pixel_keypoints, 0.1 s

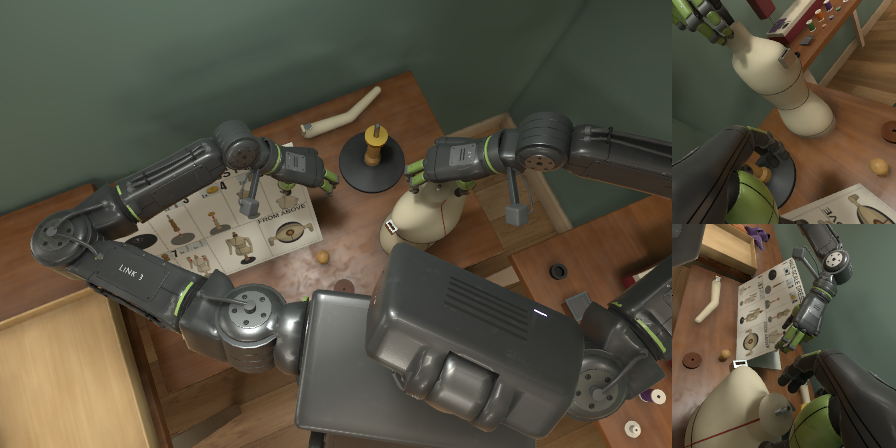R 181 -64 812, 2 26 97, -98 -17 6, 62, tips 15 8 125, 24 85 125, 6 85 125, -10 40 66, -21 39 59. L -59 -69 943, 1 26 97, -100 3 0, 66, tips 15 -6 125, 24 -88 126, 6 -87 125, -10 -40 66, -22 -39 60. Base. Camera 1109, -1 -26 -97

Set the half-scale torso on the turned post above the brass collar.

R613412520618453518578444517t500504500i500495500m500495500r500500500l500500500 L485448546470470543505480538t500500500i501500500m500500500r500500500l500500500
